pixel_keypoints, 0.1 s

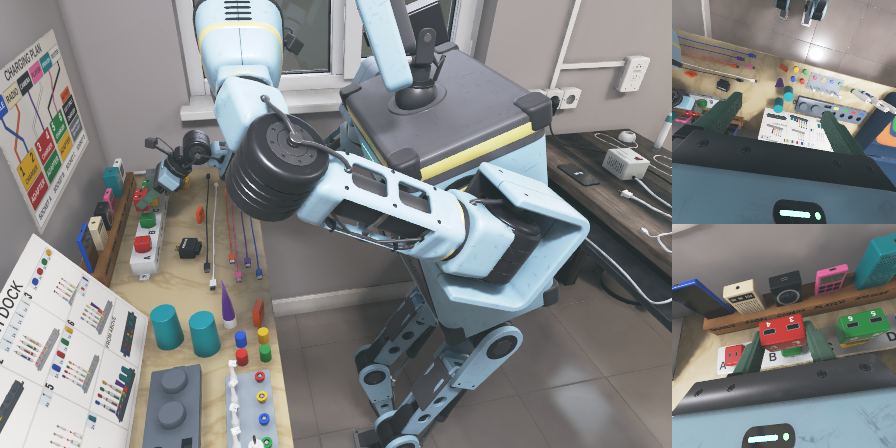R -514 -69 1207, -76 61 23, -22 -57 79, 53. L -147 -161 771, -2 82 58, 23 57 -79, 110. Base. Camera 1580, 2 -82 -58

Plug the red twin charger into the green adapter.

R338417502306469505309451499 L407250500 B500500500
